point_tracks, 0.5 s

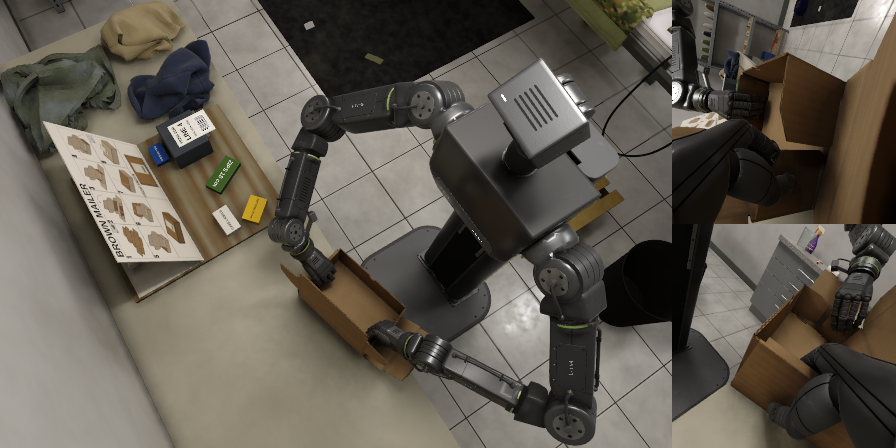R -31 121 1392, 7 29 96, 72 65 -25, 8, tips 15 32 102, 17 51 104, 4 53 104, -11 52 102, -24 56 92. L 101 301 1304, -46 53 71, 47 83 -31, 0, tips 13 -37 103, 17 -48 106, 2 -44 104, -10 -41 101, -23 -42 91. Base. Camera 2189, 3 -35 -94
0: (319.5, 257.5, 1.277)
1: (320.1, 264.0, 1.395)
2: (327.4, 270.7, 1.389)
3: (0.015, 0.032, 0.102)
4: (0.017, 0.051, 0.104)
5: (0.004, 0.053, 0.104)
6: (-0.011, 0.052, 0.102)
7: (-0.024, 0.056, 0.092)
10: (400.4, 322.6, 1.219)
11: (376.4, 344.6, 1.301)
12: (372.5, 337.6, 1.307)
13: (0.013, -0.037, 0.103)
14: (0.017, -0.048, 0.106)
15: (0.002, -0.044, 0.104)
16: (-0.010, -0.041, 0.101)
17: (-0.023, -0.042, 0.091)
base: (0.000, 0.000, 0.000)

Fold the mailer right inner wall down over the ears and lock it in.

0: (323.0, 256.8, 1.278)
1: (321.0, 264.9, 1.395)
2: (327.4, 270.9, 1.389)
3: (0.014, 0.038, 0.100)
4: (0.017, 0.048, 0.104)
5: (0.003, 0.051, 0.104)
6: (-0.010, 0.051, 0.101)
7: (-0.023, 0.055, 0.092)
10: (400.2, 322.5, 1.219)
11: (376.3, 344.5, 1.302)
12: (372.4, 337.4, 1.308)
13: (0.016, -0.069, 0.082)
14: (0.016, -0.025, 0.095)
15: (0.004, -0.035, 0.100)
16: (-0.010, -0.040, 0.100)
